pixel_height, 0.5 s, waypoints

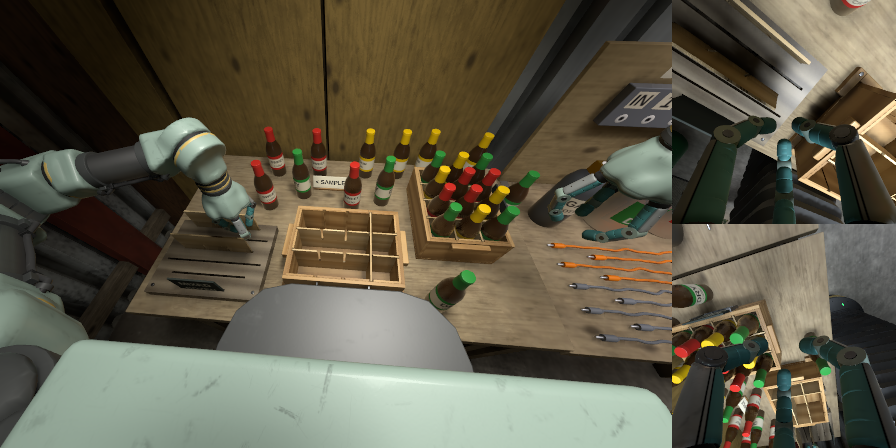R 426 318 232, 0 100 0, -76 0 -65, 41, tips 0 -29 146, 24 14 146, -25 15 146. L -235 470 316, 0 100 1, 48 -1 88, 22, tips 0 19 147, 16 -10 146, -17 -9 147. Base. Camera 628, 0 82 57, 100 0 0

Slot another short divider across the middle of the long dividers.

R578218311500500500501t500500501i500500500m499500500 L201228143500455501501t500500500i500500500m500500500 B500500500
